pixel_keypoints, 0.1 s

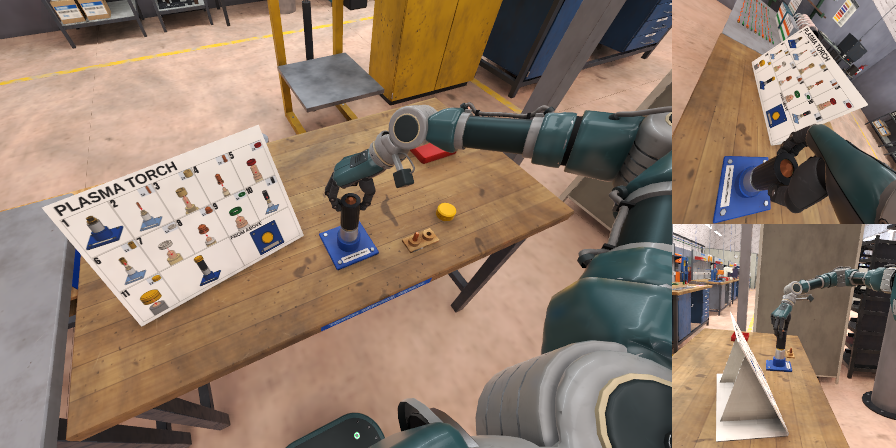R 32 -44 658, 1 60 80, -100 -7 7, 37, tips 16 20 124, 24 72 125, 6 72 125, -10 43 56, -22 42 51. Base. Head -24 53. Camera 660, 0 -60 -80

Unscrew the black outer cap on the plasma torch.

R515408501522467509505473492t500521495i498487497m500488496r500499500l501499501 B500500500
